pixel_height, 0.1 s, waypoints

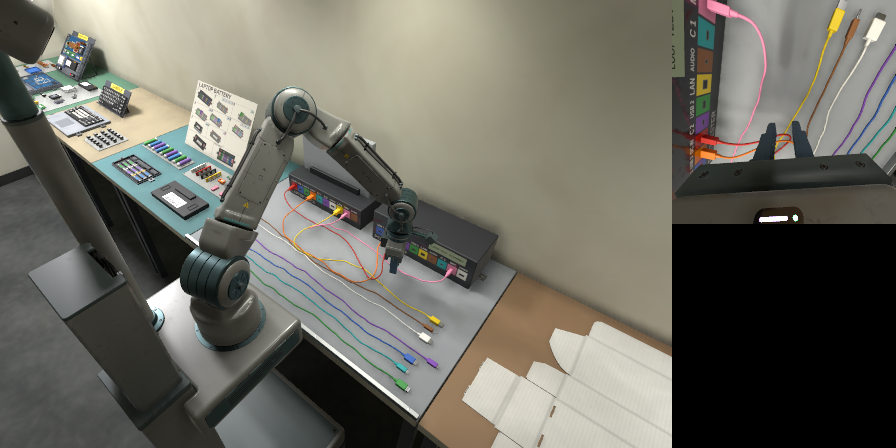R 165 804 740, 0 100 0, -33 0 -94, 22. Base. Camera 890, 0 66 75, 100 1 0

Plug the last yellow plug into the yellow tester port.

R408277085499513501500 B500500500
